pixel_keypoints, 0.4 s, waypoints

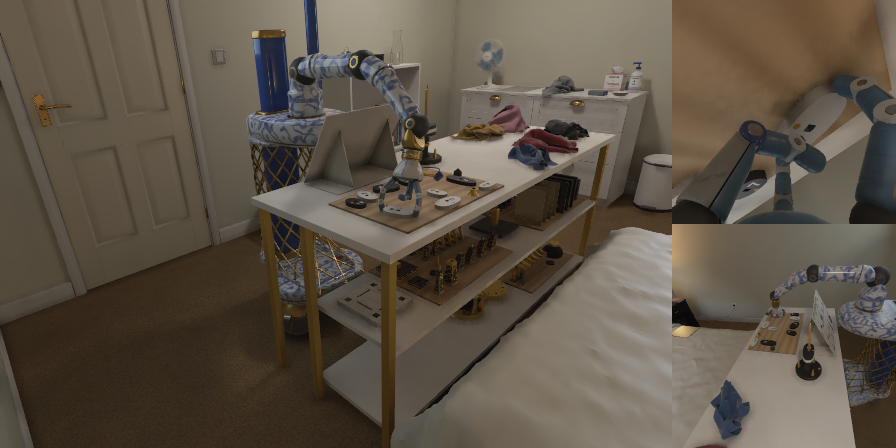R 201 -43 1257, -15 98 10, -52 1 -85, 83, tips 0 28 101, 52 29 146, -53 29 146. Base. Camera 1249, -5 -91 -40

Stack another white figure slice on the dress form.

R572415498570475493559474504t500500502i483498500m517499500 B500500500
